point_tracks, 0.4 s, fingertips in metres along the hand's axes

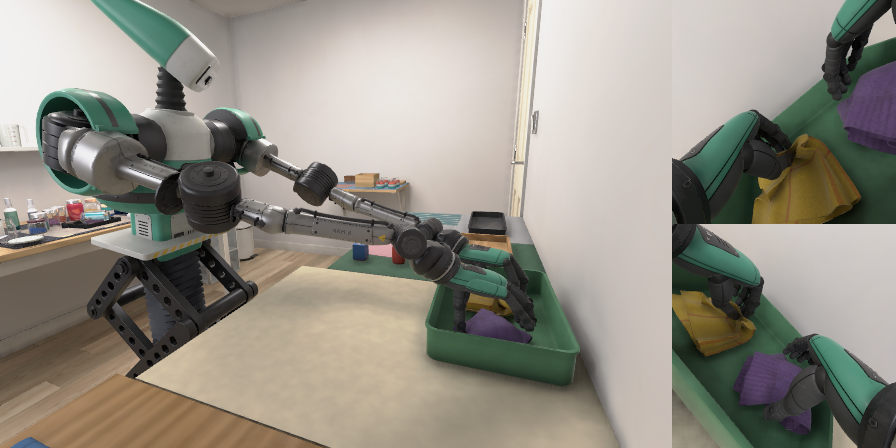R 271 177 595, 28 94 21, 96 -26 -11, 88, tips 15 -5 124, 21 98 125, 4 98 125, -12 99 121, -28 98 106. L 364 157 710, 41 91 -7, -72 37 59, 4, tips 15 -38 123, 21 -56 126, 4 -57 125, -13 -58 122, -29 -59 110. Base. Camera 352, -4 -97 -22
0: (476.2, 261.7, 0.570)
1: (458.9, 331.1, 0.601)
2: (520.9, 316.8, 0.589)
3 thumb: (0.015, -0.005, 0.124)
4 index: (0.021, 0.098, 0.125)
5 middle: (0.004, 0.098, 0.125)
6 ring: (-0.012, 0.099, 0.121)
7 little: (-0.028, 0.098, 0.106)
10: (483.5, 245.5, 0.718)
11: (503.0, 299.2, 0.717)
12: (514.5, 296.6, 0.703)
13 thumb: (0.015, -0.038, 0.123)
14 index: (0.021, -0.056, 0.126)
15 middle: (0.004, -0.057, 0.125)
16 ring: (-0.013, -0.058, 0.122)
17 little: (-0.029, -0.059, 0.110)
base: (0.000, 0.000, 0.000)

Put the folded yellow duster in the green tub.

0: (476.0, 260.9, 0.570)
1: (458.7, 330.3, 0.601)
2: (520.6, 316.0, 0.590)
3 thumb: (0.015, -0.004, 0.125)
4 index: (0.021, 0.098, 0.126)
6 ring: (-0.012, 0.099, 0.122)
7 little: (-0.028, 0.099, 0.105)
10: (484.6, 242.6, 0.717)
11: (497.2, 298.6, 0.725)
12: (528.5, 289.7, 0.687)
13 thumb: (0.015, -0.013, 0.123)
14 index: (0.021, -0.073, 0.125)
15 middle: (0.005, -0.074, 0.126)
16 ring: (-0.012, -0.074, 0.122)
17 little: (-0.028, -0.076, 0.109)
